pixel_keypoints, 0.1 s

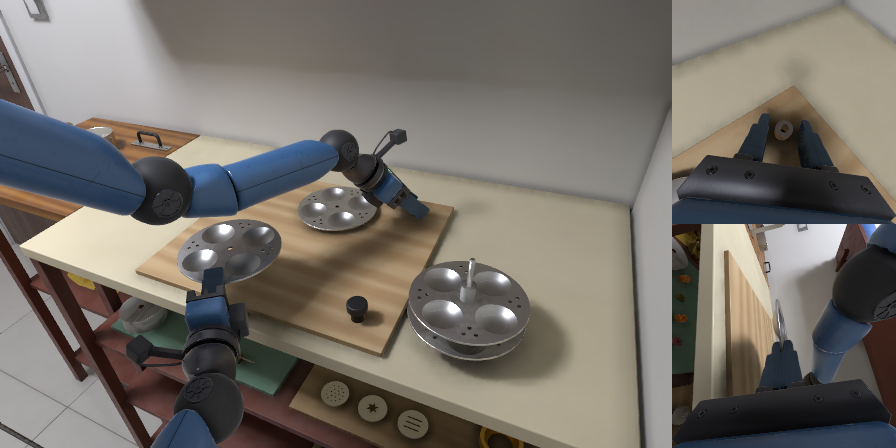R -183 83 688, -19 -55 81, -6 -82 -57, 3. L 164 -39 941, 72 41 56, 32 52 -79, 42. Base. Camera 550, -7 -82 -57

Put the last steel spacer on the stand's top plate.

R376669500379586498377572501 L539430500580475517575467484 B500500500
